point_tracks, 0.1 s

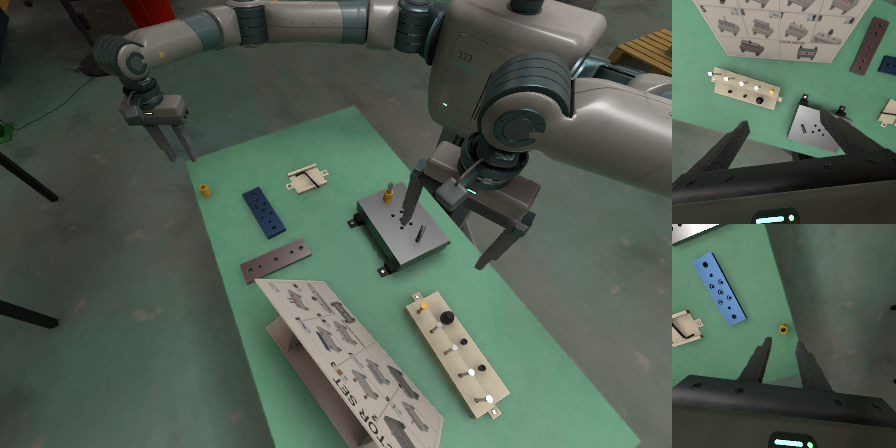R -409 -182 796, 1 53 85, -100 2 0, 44. L 181 24 503, 1 53 85, -79 -51 33, 128. Base. Camera 741, -1 -54 -84
0: (158.6, 117.1, 0.694)
1: (193.7, 154.4, 0.796)
2: (169.6, 154.8, 0.796)
10: (468.5, 193.0, 0.402)
11: (404.1, 214.9, 0.528)
12: (484.4, 261.3, 0.479)
base: (0.000, 0.000, 0.000)

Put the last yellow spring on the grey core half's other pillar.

0: (172.7, 139.2, 0.754)
1: (203.7, 170.9, 0.856)
2: (181.0, 172.5, 0.854)
10: (484.3, 247.0, 0.407)
11: (415.2, 258.6, 0.530)
12: (499.0, 302.7, 0.487)
